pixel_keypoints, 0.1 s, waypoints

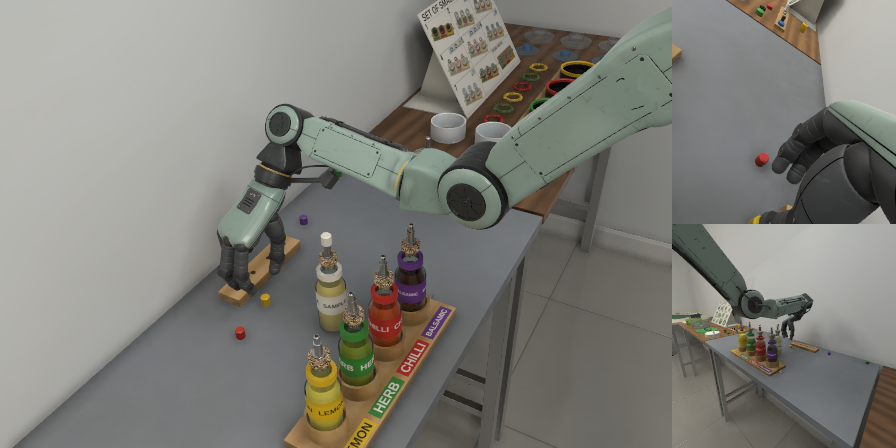R -132 89 1122, 7 80 59, -71 45 -54, 41, tips 19 27 149, 31 86 150, 8 87 150, -13 48 79. Base. Camera 810, -6 -80 -59

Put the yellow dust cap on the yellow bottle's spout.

R413496523434565521411589523t500501500i500499500m500500500r500500500 B500500500
